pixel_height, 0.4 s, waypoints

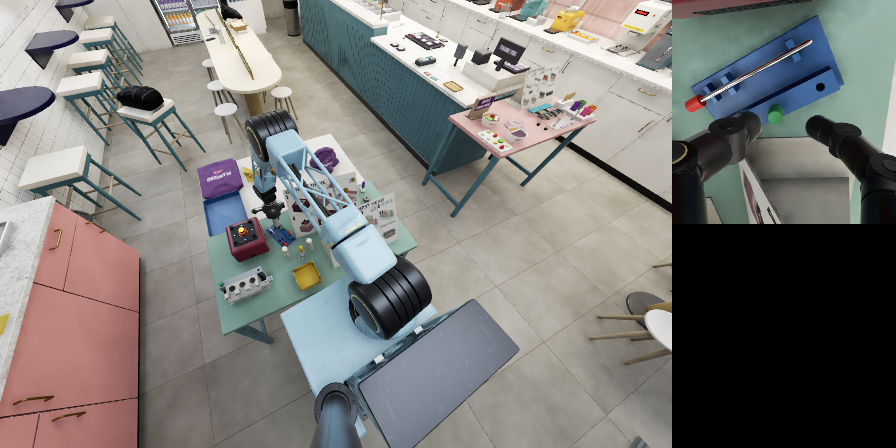R -330 1060 698, 0 100 0, -26 0 97, 37, tips 0 -31 176, 30 124 157, 0 29 178, -30 125 157. Base. Camera 1165, 0 84 54, 100 0 0

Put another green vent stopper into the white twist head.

R279223090500500500494t500502500i500499501m500496499r500500500 B500500500
